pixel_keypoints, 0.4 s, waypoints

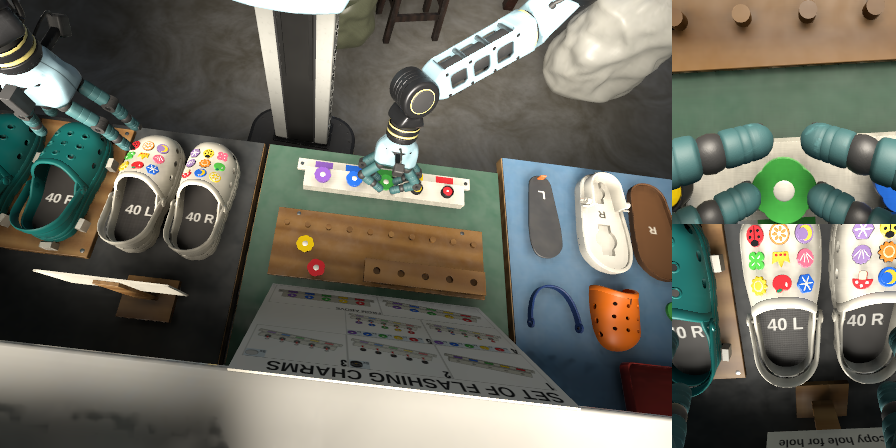R -383 -150 534, -6 35 93, 99 17 1, 112, tips 19 -66 131, 19 66 131, -19 66 131, -19 -66 131. L 106 -72 754, -13 70 70, -98 -18 0, 11, tips 19 15 107, 19 -13 105, -19 -20 109, -19 20 109. Base. Camera 710, 6 -35 -93

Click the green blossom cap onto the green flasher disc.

R192262500209342500293364500 L562377500539446499556451499t500502500i500497501m500505497r500494497 B500500500
